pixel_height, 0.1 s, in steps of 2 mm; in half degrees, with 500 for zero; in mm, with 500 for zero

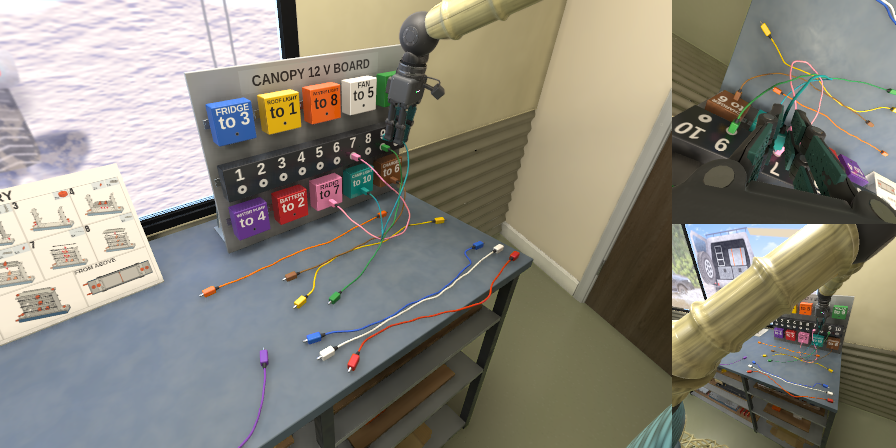R 149 310 887, -13 99 10, -63 0 -78, 14. Camera 1439, -1 55 84, 100 3 0

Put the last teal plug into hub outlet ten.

R408126565501516499486
